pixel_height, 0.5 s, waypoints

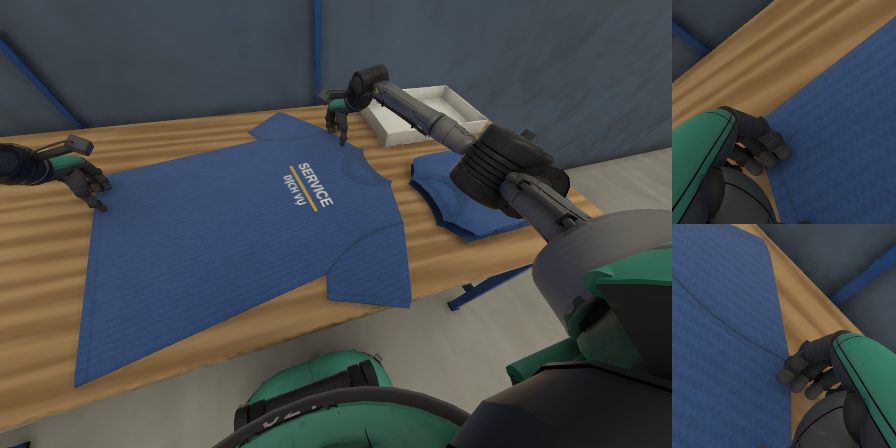R 24 410 630, -1 100 0, -46 -1 89, 56, tips 15 11 124, 21 82 125, 4 83 125, -12 83 122, -27 85 109. L -525 418 356, 0 100 -1, 45 -1 -89, 56, tips 15 -12 124, 21 -82 125, 4 -82 125, -12 -83 122, -28 -85 109. Base. Head -18 45. Camera 438, 4 81 58, 100 -5 0

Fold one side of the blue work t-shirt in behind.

R336136023500500500501t500500500i500500500m500500500r500500500l500500501 L103196015500500500501t501501500i500499500m500500500r500500500l500500500 B500500500
